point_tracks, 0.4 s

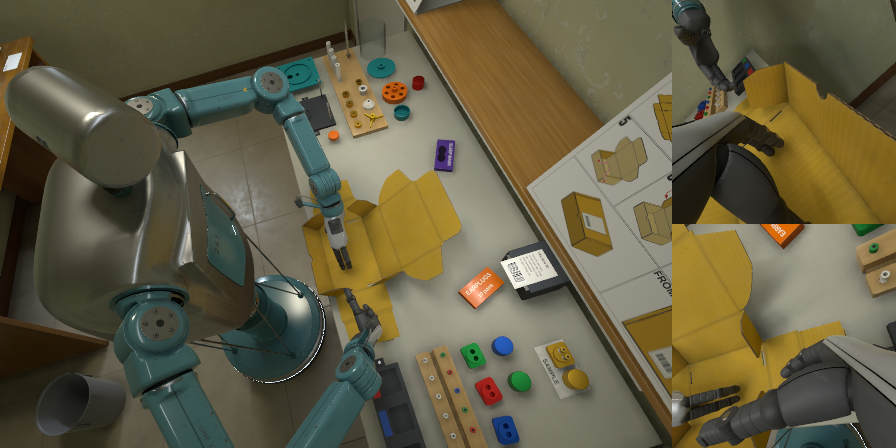R 42 206 881, -43 -53 73, 71 30 64, 87, tips 56 -7 118, 21 95 126, 4 96 125. L 10 74 1063, 13 45 88, -27 -84 47, 96, tips 16 10 123, 21 -106 124, 2 -108 126. Base. Camera 993, -13 -45 -88
0: (376.7, 344.1, 0.794)
1: (336.5, 302.8, 0.847)
2: (365.8, 309.4, 0.915)
3: (0.056, -0.007, 0.118)
4: (0.021, 0.095, 0.126)
5: (0.004, 0.096, 0.125)
10: (332.8, 230.4, 0.957)
11: (333.1, 231.1, 1.090)
12: (343.7, 265.1, 1.036)
13: (0.016, 0.010, 0.123)
14: (0.021, -0.106, 0.124)
15: (0.002, -0.108, 0.126)
base: (0.000, 0.000, 0.000)

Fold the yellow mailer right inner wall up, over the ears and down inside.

0: (354.9, 383.7, 0.776)
1: (325.6, 332.0, 0.831)
2: (344.3, 343.6, 0.894)
3: (0.015, 0.003, 0.125)
4: (0.021, 0.089, 0.125)
5: (0.004, 0.089, 0.125)
10: (315.2, 241.5, 0.951)
11: (316.8, 241.2, 1.084)
12: (328.0, 275.4, 1.030)
13: (0.015, 0.012, 0.123)
15: (0.004, -0.107, 0.125)
